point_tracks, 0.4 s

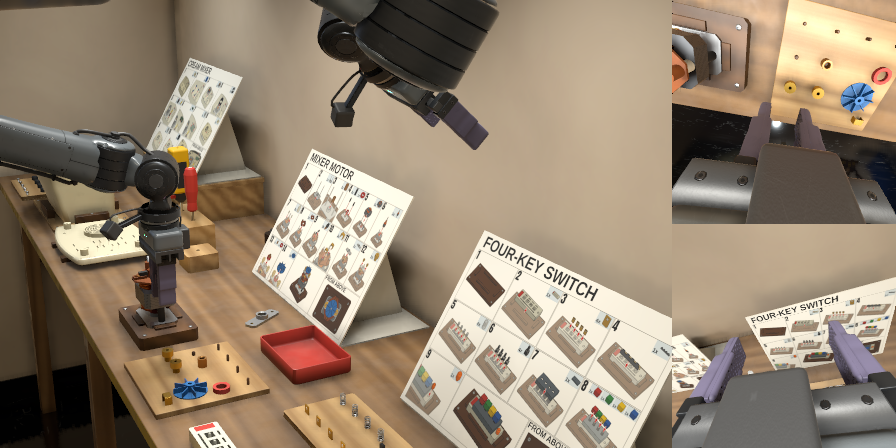R 154 -130 1190, 66 51 55, 42 37 -83, 94. L -293 118 1547, -1 95 32, 46 29 -84, 29. Base. Camera 720, 0 -95 -31
0: (395.4, 68.4, 1.124)
1: (430.6, 111.9, 1.238)
2: (476.4, 136.0, 1.143)
10: (159.0, 225.4, 1.508)
11: (167.2, 297.3, 1.526)
12: (158.4, 287.2, 1.567)
base: (0.000, 0.000, 0.000)

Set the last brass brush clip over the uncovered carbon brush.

0: (395.2, 68.3, 1.124)
1: (430.5, 111.7, 1.238)
2: (476.2, 135.9, 1.143)
10: (157.5, 269.8, 1.440)
11: (166.5, 344.7, 1.457)
12: (157.6, 333.1, 1.498)
